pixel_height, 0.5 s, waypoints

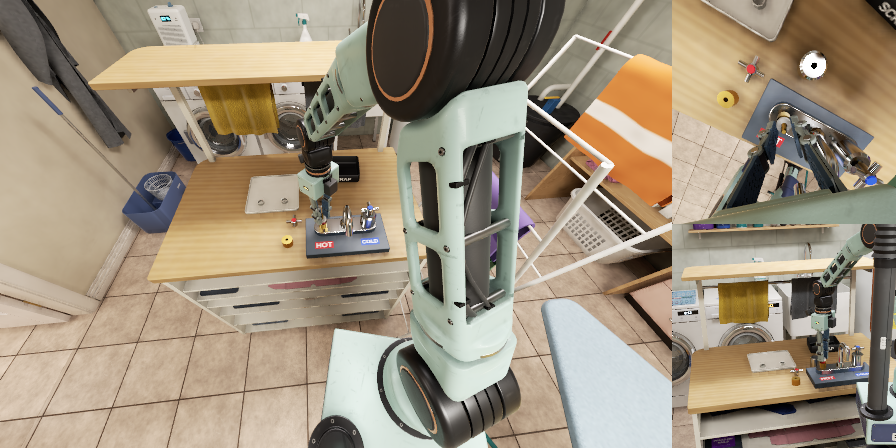R -43 544 445, 0 100 0, 65 0 76, 24. Camera 646, 0 80 60, 100 0 0

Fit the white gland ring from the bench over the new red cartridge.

R321215098500500500496
